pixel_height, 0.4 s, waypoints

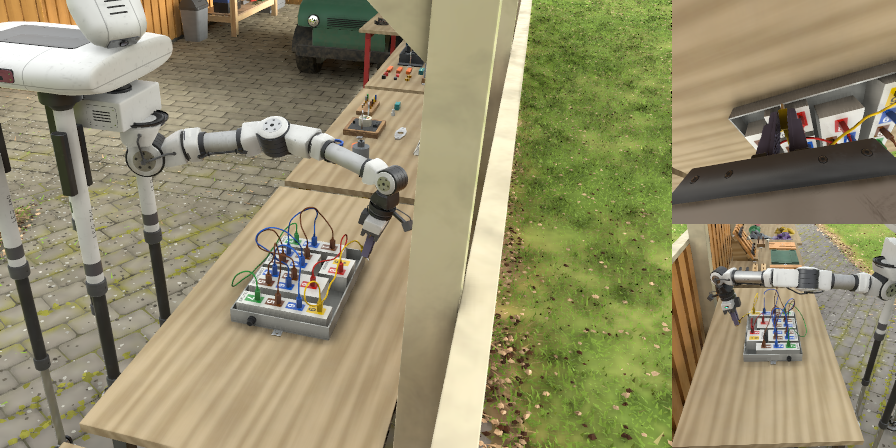R 101 901 1488, -22 97 9, -35 0 -94, 12. Base. Camera 1026, 1 48 88, 100 -2 0

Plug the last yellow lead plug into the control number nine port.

R360245124503451523488 B500500500
